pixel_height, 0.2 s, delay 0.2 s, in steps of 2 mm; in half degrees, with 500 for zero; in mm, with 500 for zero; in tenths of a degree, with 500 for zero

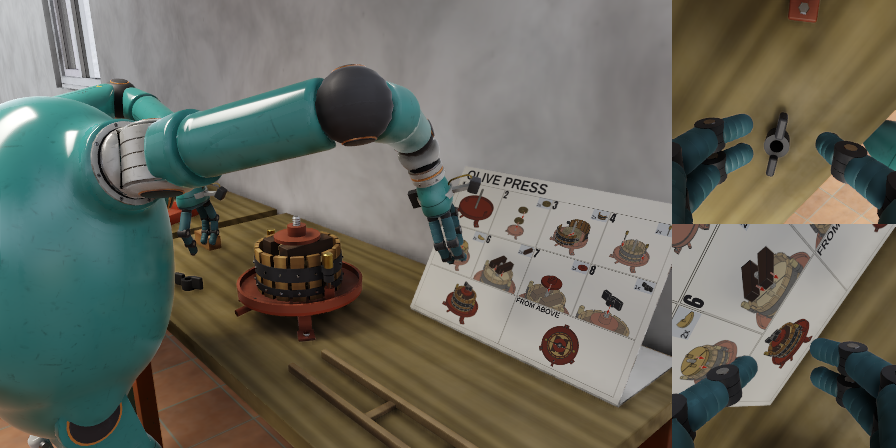R 210 364 1003, 38 91 15, -27 26 -93, 37, tips 0 -28 145, 12 26 147, -12 27 147. L -319 417 1228, 6 100 2, -33 4 -94, 44, tips 0 31 145, 12 -30 146, -12 -30 146. Base. Camera 1338, -1 30 95, 100 3 0

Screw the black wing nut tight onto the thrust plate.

R455246487500500500501t500501500i500499500 L184254442499519507501t500500500i500500500m500500500
